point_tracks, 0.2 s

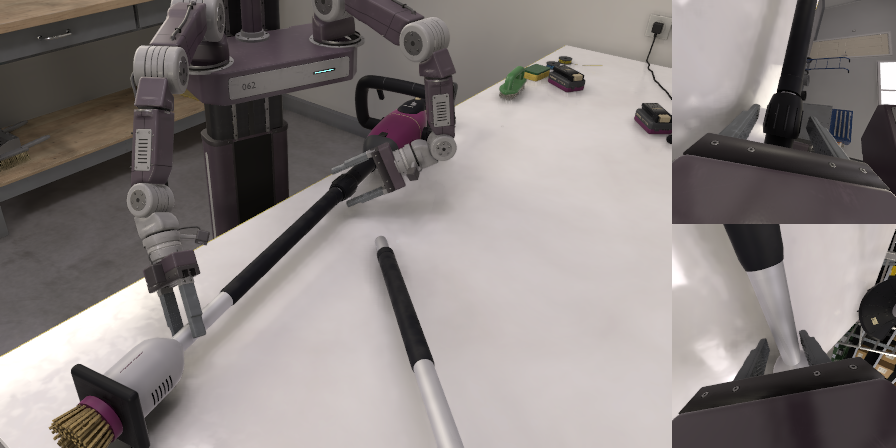R -269 201 1177, 31 94 -15, 67 -33 -66, 53. L 20 -94 1614, -91 38 16, -41 -86 -30, 81. Camera 1704, 1 -84 -54
0: (170.1, 270.6, 1.195)
1: (177.5, 337.2, 1.201)
2: (198.5, 328.6, 1.153)
10: (387.3, 166.6, 1.595)
11: (334.8, 167.5, 1.599)
12: (351.1, 202.9, 1.629)

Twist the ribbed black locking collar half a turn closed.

0: (163.6, 252.9, 1.199)
1: (171.1, 319.3, 1.206)
2: (191.7, 310.1, 1.157)
10: (397.6, 161.0, 1.586)
11: (345.1, 163.3, 1.591)
12: (361.4, 197.7, 1.620)
